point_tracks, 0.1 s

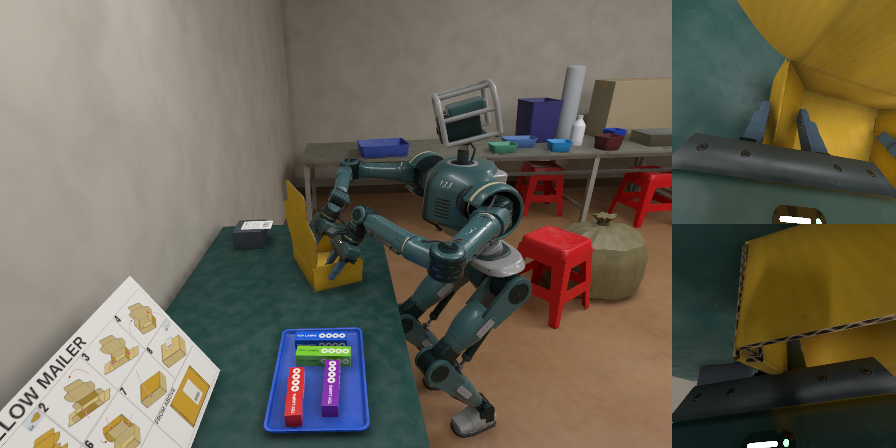R -92 85 1439, -49 86 15, 35 35 -87, 9. L -20 148 1230, -50 82 29, -35 -49 80, 38. Base. Camera 672, -4 -92 -39
0: (325.8, 218.1, 1.420)
1: (308.7, 244.8, 1.451)
2: (311.1, 248.0, 1.426)
10: (348.3, 239.5, 1.195)
11: (325.7, 265.1, 1.253)
12: (331.9, 276.1, 1.207)
base: (0.000, 0.000, 0.000)

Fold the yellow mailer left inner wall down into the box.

0: (325.8, 219.5, 1.423)
1: (308.9, 246.4, 1.450)
2: (310.5, 248.7, 1.433)
10: (349.1, 242.6, 1.209)
11: (327.5, 271.4, 1.249)
12: (332.0, 278.1, 1.214)
